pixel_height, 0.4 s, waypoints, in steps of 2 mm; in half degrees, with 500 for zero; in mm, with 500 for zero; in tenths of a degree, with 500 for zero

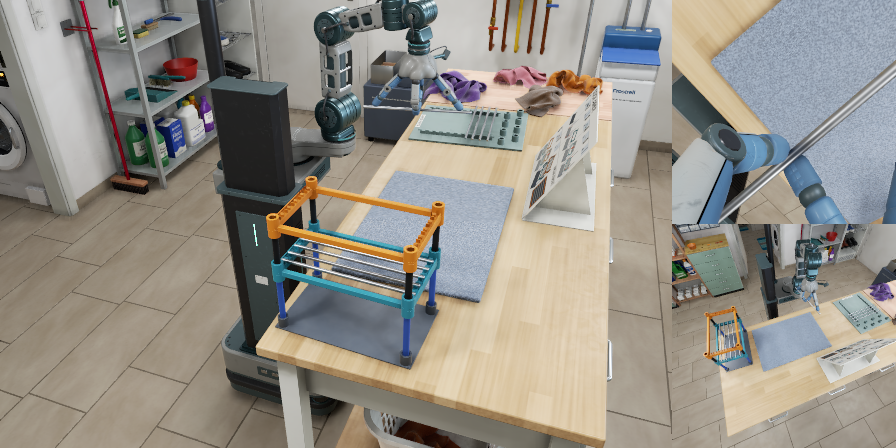R 204 648 1582, 0 100 0, -24 0 -97, 2, tips 0 -8 156, 118 0 143, 0 13 156, -118 0 143. Base. Camera 1812, -2 55 84, 100 4 0

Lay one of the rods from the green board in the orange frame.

R422102602499524501498t500512493i493500505m500478486r506500504 B499500500
